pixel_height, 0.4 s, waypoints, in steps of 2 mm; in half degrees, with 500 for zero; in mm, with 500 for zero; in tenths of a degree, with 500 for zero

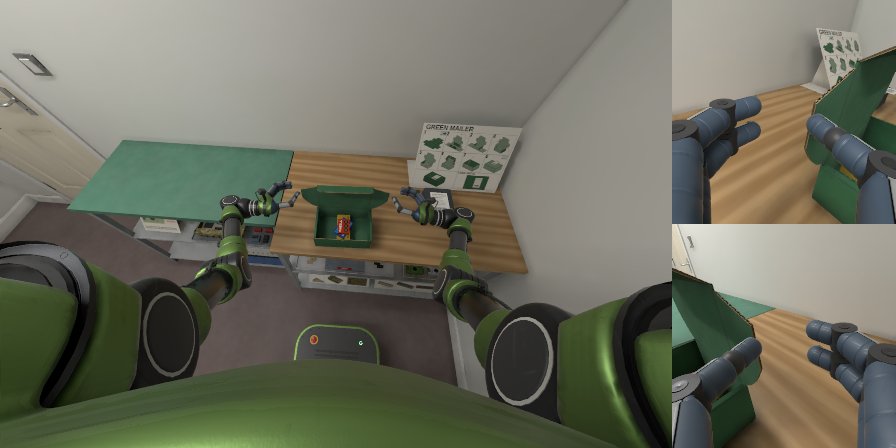R 253 713 535, -67 3 74, 74 0 67, 36, tips 0 -27 146, 12 26 146, -12 26 146. L -176 714 563, 76 3 65, 65 0 -76, 36, tips 0 27 145, 12 -26 146, -12 -26 147. Base. Camera 1702, 0 87 49, 100 0 0

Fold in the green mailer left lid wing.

R391195494500500500494t500504499i500497500m500498500 L299191494500500500495t500497500i500502501m500503500 B500501500
